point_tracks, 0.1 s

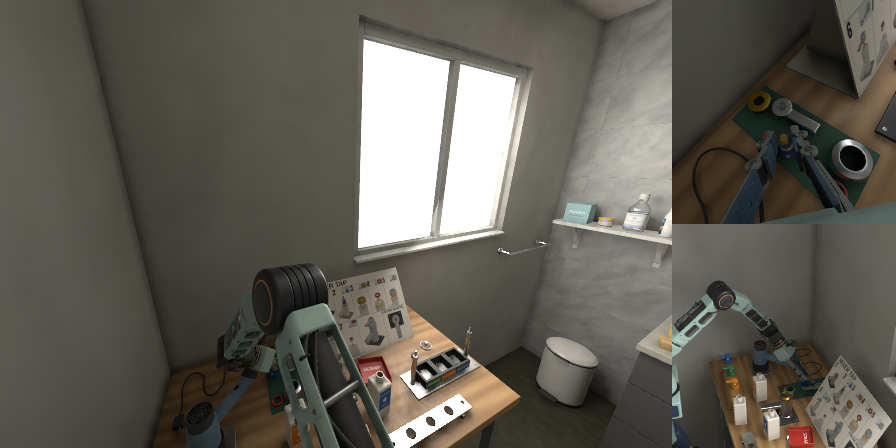R -213 479 776, 16 59 79, 97 7 -25, 23. Base. Camera 727, 0 -97 -26
0: (258.4, 357.2, 0.681)
1: (267.9, 360.0, 0.781)
2: (278.9, 362.7, 0.771)
base: (0.000, 0.000, 0.000)

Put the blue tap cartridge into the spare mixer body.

0: (258.4, 356.7, 0.681)
1: (269.0, 359.8, 0.780)
2: (277.8, 362.0, 0.771)
